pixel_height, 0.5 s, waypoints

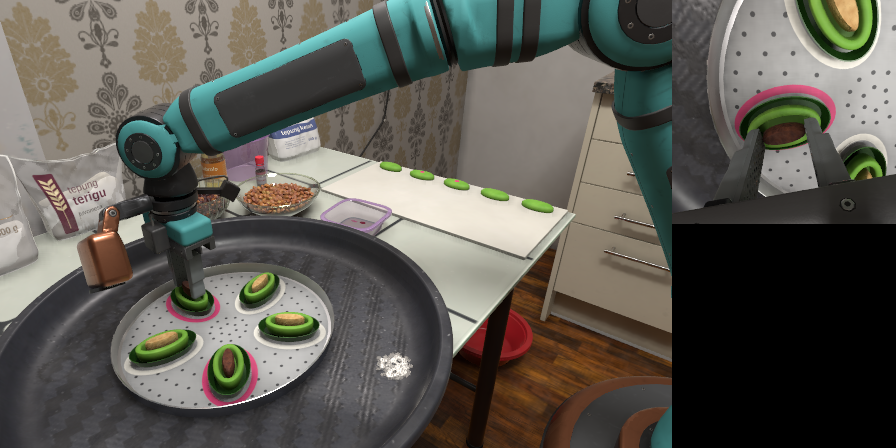R -231 400 574, 0 100 0, 74 0 -67, 37. Camera 449, -1 46 89, 100 2 0

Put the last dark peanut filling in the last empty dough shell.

R188285043500500500517
